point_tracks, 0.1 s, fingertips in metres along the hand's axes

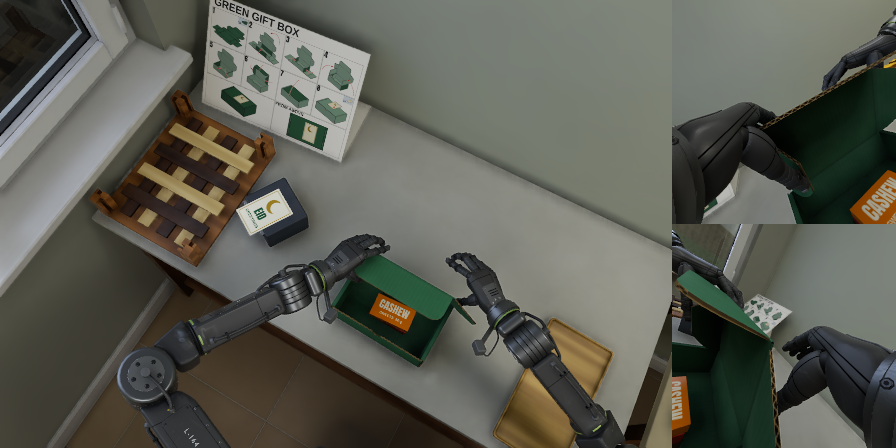R 249 118 1187, -42 -8 90, -21 -96 -18, 79, tips 13 -7 104, 18 84 106, 3 85 106, -11 86 102, -23 84 88. L 75 83 1196, 58 14 81, -55 80 26, 77, tips 11 4 105, 19 -87 105, 3 -84 105, -10 -80 102, -23 -80 89. Base. Camera 1316, 0 -38 -93
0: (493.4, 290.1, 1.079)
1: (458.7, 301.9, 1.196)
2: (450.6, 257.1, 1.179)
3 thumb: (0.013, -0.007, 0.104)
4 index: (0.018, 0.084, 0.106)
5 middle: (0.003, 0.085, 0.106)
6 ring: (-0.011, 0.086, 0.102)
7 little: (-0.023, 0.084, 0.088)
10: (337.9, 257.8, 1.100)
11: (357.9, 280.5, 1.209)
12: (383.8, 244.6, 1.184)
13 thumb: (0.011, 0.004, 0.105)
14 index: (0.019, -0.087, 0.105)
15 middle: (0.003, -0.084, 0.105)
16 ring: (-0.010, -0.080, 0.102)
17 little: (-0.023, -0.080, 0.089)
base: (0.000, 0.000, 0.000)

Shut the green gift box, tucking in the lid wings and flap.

0: (492.3, 286.2, 1.088)
1: (457.8, 304.2, 1.200)
2: (444.7, 260.0, 1.187)
3 thumb: (0.014, -0.006, 0.104)
4 index: (0.018, 0.085, 0.105)
6 ring: (-0.011, 0.085, 0.102)
7 little: (-0.024, 0.085, 0.087)
10: (338.6, 253.8, 1.112)
11: (356.0, 281.2, 1.217)
12: (384.7, 248.6, 1.197)
13 thumb: (0.013, 0.004, 0.105)
14 index: (0.018, -0.084, 0.106)
